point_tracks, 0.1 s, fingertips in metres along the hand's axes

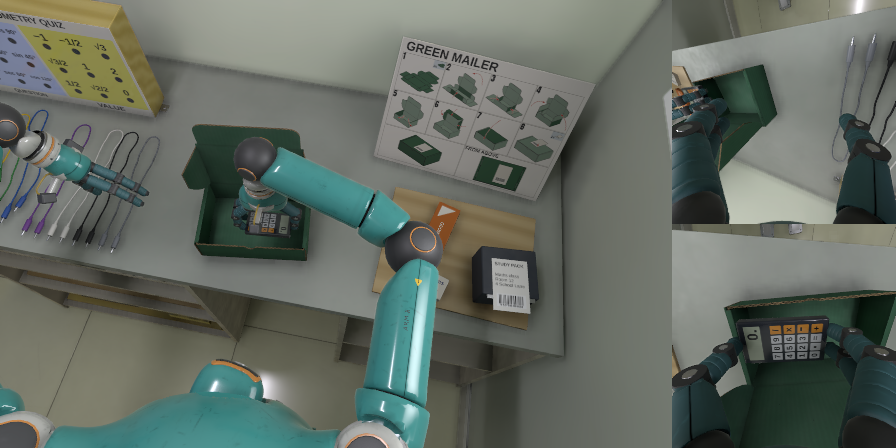R -143 -4 976, -4 44 90, -100 -9 0, 89, tips 0 -54 145, 12 52 147, -12 52 147. L -443 -63 932, 42 41 81, -86 -12 50, 125, tips 0 72 146, 12 -70 147, -12 -70 146. Base. Camera 1855, 3 -42 -91
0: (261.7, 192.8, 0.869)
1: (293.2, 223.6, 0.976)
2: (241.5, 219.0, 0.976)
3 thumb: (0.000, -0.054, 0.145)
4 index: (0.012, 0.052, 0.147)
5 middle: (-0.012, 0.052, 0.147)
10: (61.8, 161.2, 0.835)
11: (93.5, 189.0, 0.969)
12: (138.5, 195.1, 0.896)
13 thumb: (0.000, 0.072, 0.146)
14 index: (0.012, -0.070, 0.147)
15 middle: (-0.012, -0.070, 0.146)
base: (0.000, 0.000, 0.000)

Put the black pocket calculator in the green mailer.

0: (248.5, 186.4, 0.902)
1: (276.6, 215.8, 1.011)
2: (233.7, 212.3, 1.009)
3 thumb: (0.000, -0.033, 0.145)
4 index: (0.012, 0.037, 0.147)
5 middle: (-0.012, 0.036, 0.147)
10: (61.9, 161.3, 0.835)
11: (93.6, 189.1, 0.969)
12: (138.6, 195.2, 0.897)
14 index: (0.012, -0.070, 0.146)
15 middle: (-0.012, -0.071, 0.146)
